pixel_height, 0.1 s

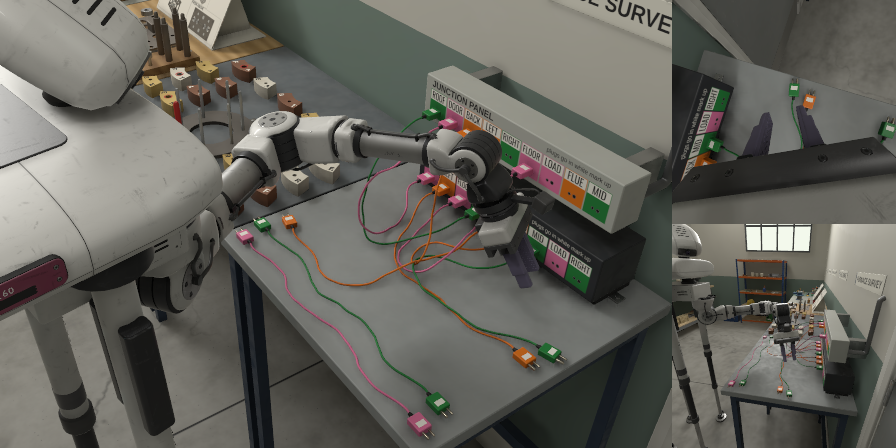R 316 796 920, 45 87 -21, -44 1 -90, 35. Base. Camera 941, 0 60 80, 100 0 0

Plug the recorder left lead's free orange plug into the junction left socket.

R526293117500519500500 B500500500
